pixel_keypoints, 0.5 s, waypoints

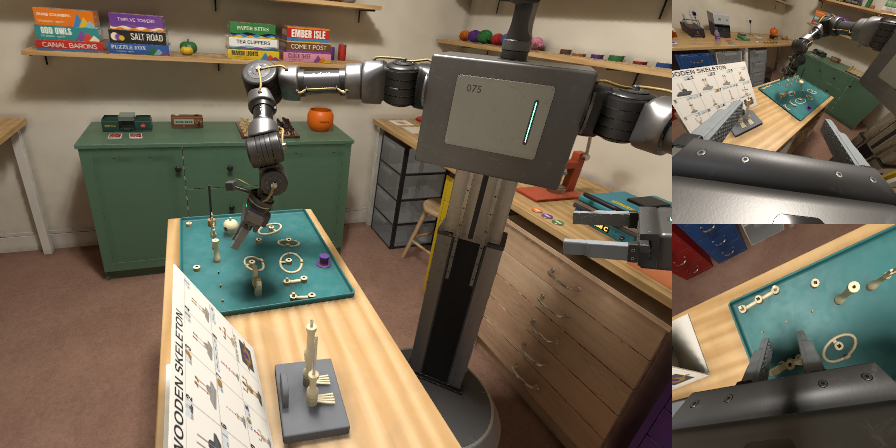R -272 46 1111, -53 78 32, -14 -46 88, 35. L 363 11 610, -82 -5 57, 55 -34 76, 110. Base. Camera 726, 8 -89 -45

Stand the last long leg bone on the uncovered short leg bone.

R397465598377514610384502606 L842518500 B500500500
